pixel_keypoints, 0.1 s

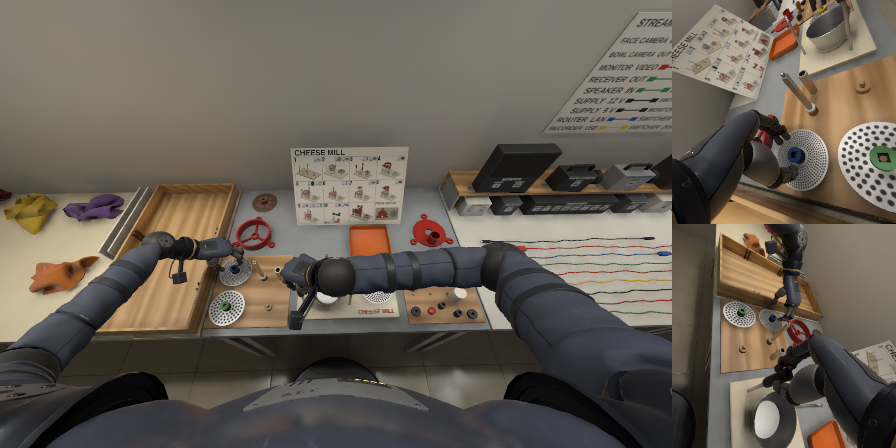R -98 168 614, -3 57 82, -82 -48 30, 11, tips 14 33 124, 24 58 125, 6 60 125, -10 43 56, -22 41 51. L -352 136 771, 0 59 81, -86 41 -30, 40, tips 15 -20 125, 24 -74 125, 7 -74 126, -10 -41 66, -22 -39 59. Base. Head 0 54. Camera 1624, 0 -58 -81

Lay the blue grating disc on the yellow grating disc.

R459573547467602542461596536t501514496i498493497m500493497r500500500l500500500 L382536519t500500500i500500500m500500500r500500500l500500499 B500500500
